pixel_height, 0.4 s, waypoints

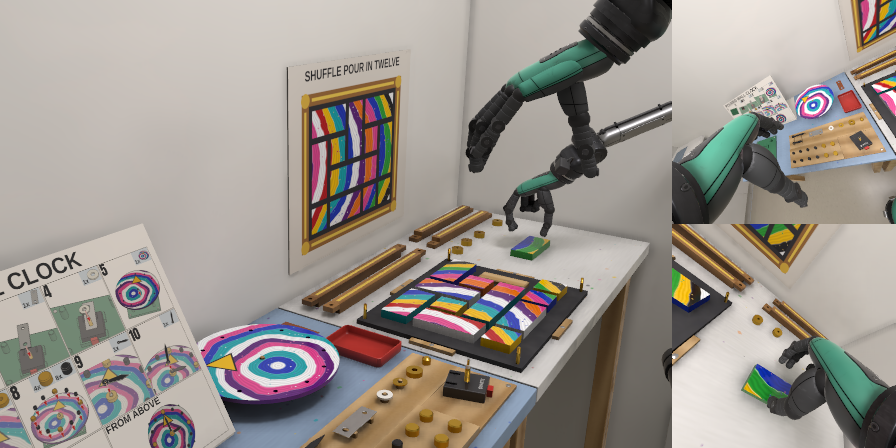R 429 515 1533, 0 100 0, -82 0 57, 54, tips 15 12 124, 24 81 126, 7 81 126, -10 41 66, -21 39 59. L 218 188 781, 0 100 0, 96 0 -28, 96, tips 15 12 123, 21 -106 124, 4 -106 125, -13 -107 122, -28 -104 102. Base. Camera 574, 0 32 95, 100 -1 0

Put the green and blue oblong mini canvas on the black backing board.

R531236034500500500500t500500500i500499500m500500500r500500499l500500500 L532162386
